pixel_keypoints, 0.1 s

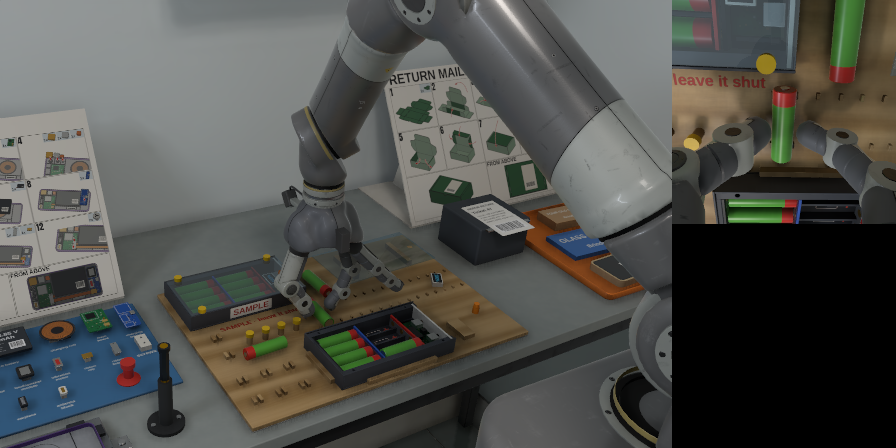R -25 117 1224, -4 87 49, 85 -22 47, 19, tips 0 -22 175, 30 122 160, 0 20 178, -30 122 159. Camera 720, 7 -88 -47

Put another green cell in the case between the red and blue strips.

R485517503472622503492612503t500501500i500504496m500500500r500503497
